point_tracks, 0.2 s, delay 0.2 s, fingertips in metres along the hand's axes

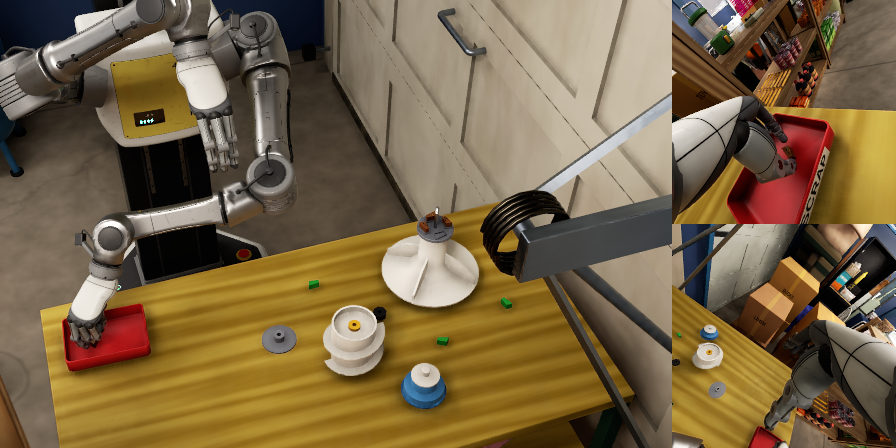R -201 -145 1584, -1 71 71, 35 66 -66, 104, tips 9 -10 133, 25 112 135, 7 113 135, -11 113 131. L -507 232 1907, -1 72 70, 41 -63 66, 17, tips 15 -27 133, 17 -74 135, 7 -48 70, -12 -46 62. Base. Camera 1544, 1 -71 -70
0: (212.6, 82.6, 1.499)
1: (209.0, 118.2, 1.624)
2: (228.2, 161.5, 1.543)
3 thumb: (0.009, -0.010, 0.133)
4 index: (0.025, 0.112, 0.135)
5 middle: (0.007, 0.113, 0.135)
6 ring: (-0.011, 0.113, 0.131)
10: (81.0, 296.3, 1.824)
11: (96.6, 328.0, 1.920)
12: (86.1, 340.8, 1.895)
13 thumb: (0.015, -0.027, 0.133)
14 index: (0.017, -0.074, 0.135)
15 middle: (0.007, -0.048, 0.070)
16 ring: (-0.012, -0.046, 0.062)
base: (0.000, 0.000, 0.000)

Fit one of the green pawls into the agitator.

0: (212.4, 82.5, 1.499)
1: (208.8, 118.2, 1.624)
2: (228.0, 161.4, 1.543)
10: (87.1, 278.1, 1.787)
11: (103.4, 309.0, 1.888)
12: (90.2, 325.9, 1.855)
13 thumb: (0.013, -0.020, 0.134)
14 index: (0.016, -0.081, 0.135)
15 middle: (0.007, -0.047, 0.080)
16 ring: (-0.010, -0.043, 0.071)
